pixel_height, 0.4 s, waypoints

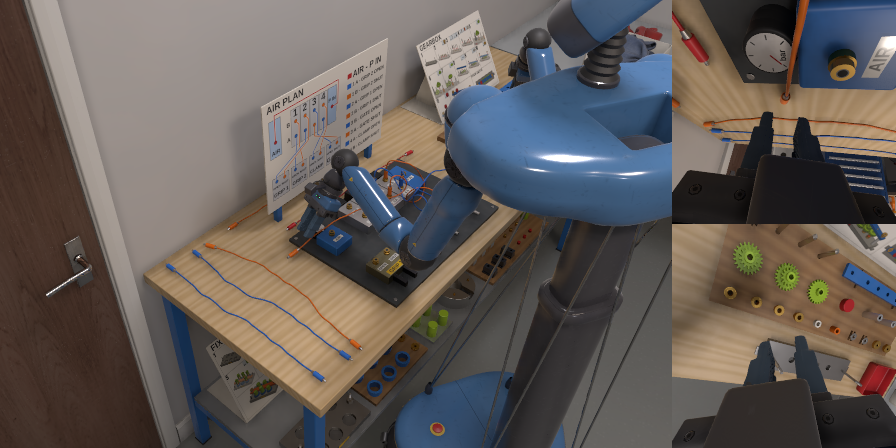R 601 1039 1843, -3 94 35, 12 -34 93, 24. L -64 1201 1333, -47 82 -32, 57 1 -82, 24. Base. Camera 1279, 1 66 75, 100 -2 0

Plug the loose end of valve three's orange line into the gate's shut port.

R514090240 L292249026496501504500 B500500500
